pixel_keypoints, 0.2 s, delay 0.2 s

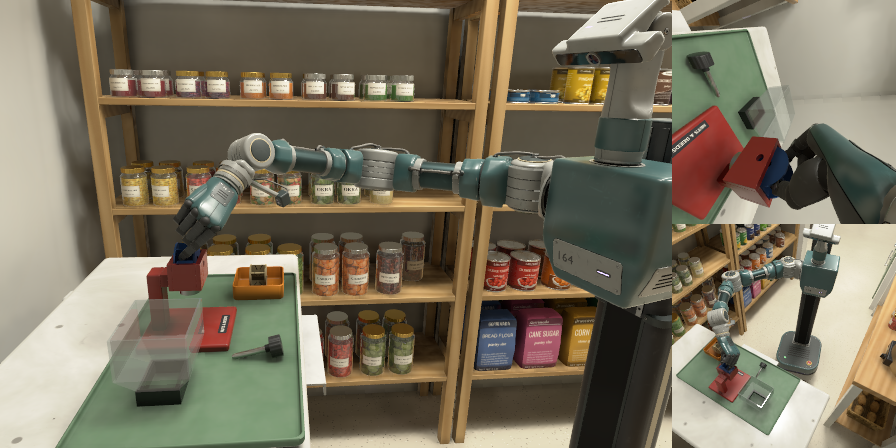R -269 48 833, -66 74 15, 12 30 -95, 7, tips 16 30 124, 16 59 125, 7 45 62, -10 43 56, -22 41 51. Base. Camera 470, 2 -95 -30

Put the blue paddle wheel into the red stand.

R393473504353544500350549508t501508498i501492498m500500500r500500500l501499501 B500500500
